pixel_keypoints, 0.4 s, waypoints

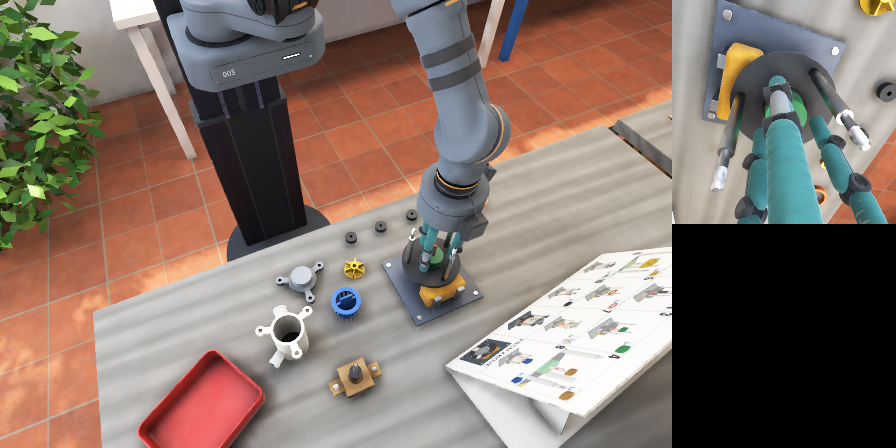R 183 54 758, 3 58 81, -99 -8 9, 50. Base. Camera 1581, -4 -58 -81

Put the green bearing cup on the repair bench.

R607487508614546506577542507 B500500500
